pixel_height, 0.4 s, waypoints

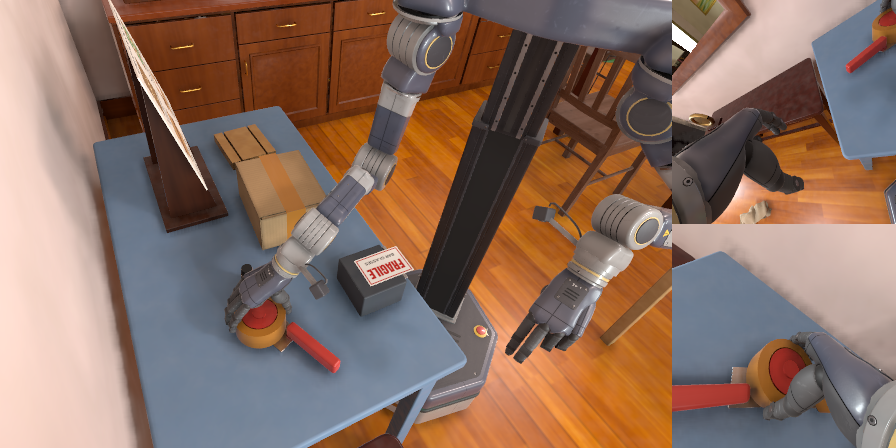R -101 787 477, -1 100 -2, -92 -1 -38, 96, tips 14 -7 123, 21 112 120, 5 110 125, -13 105 122, -28 103 103. L 370 632 369, 0 100 -1, 69 1 73, 80, tips 15 1 124, 23 -94 126, 6 -94 125, -10 -40 66, -22 -40 59. Base. Camera 825, 5 72 69, 100 -7 0

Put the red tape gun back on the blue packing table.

R262316038t500497500i500502498m500503499r500503500l500503498 L527333193t500500500m500500500r500500500l500500500 B500500500
